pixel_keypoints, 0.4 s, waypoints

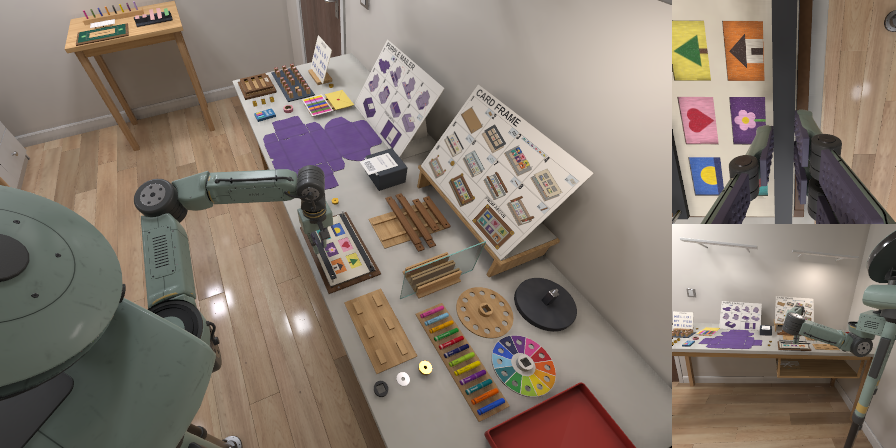R -50 58 1057, 5 64 77, -93 31 -20, 15. Base. Camera 920, -4 -63 -77

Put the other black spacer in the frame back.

R479492505487528504479532505
